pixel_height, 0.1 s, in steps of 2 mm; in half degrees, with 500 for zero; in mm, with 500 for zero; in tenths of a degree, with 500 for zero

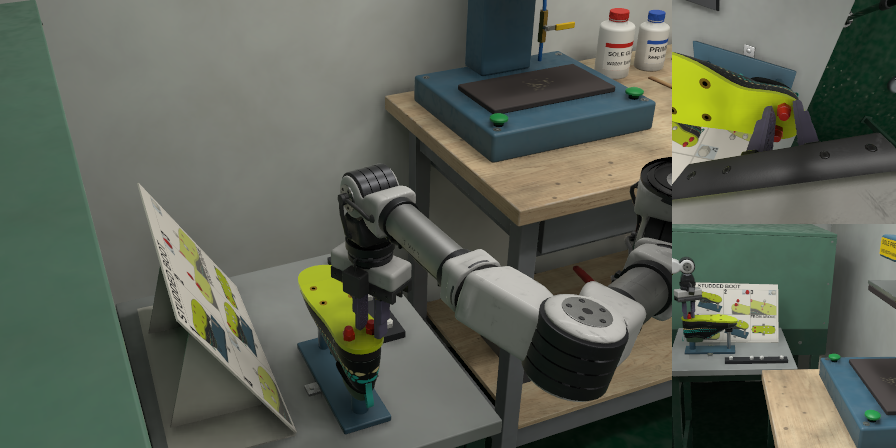R 26 757 978, 0 100 0, 77 0 -64, 24. Base. Camera 1717, -2 51 86, 100 3 0

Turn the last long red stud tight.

R370324480501439501500 B500500500
